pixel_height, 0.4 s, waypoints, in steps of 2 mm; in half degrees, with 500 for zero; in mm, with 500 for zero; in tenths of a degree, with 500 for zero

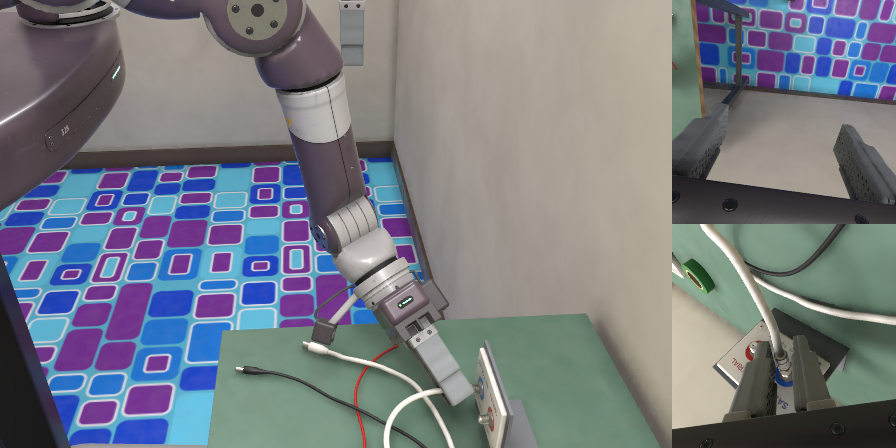R 123 551 501, 54 60 -59, -4 72 69, 19. L 18 292 884, 0 100 0, 2 0 100, 94. Base. Camera 1410, -1 55 83, 100 1 0

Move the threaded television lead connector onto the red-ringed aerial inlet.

R454388430567500504500 L351042559500500500500 B500500500
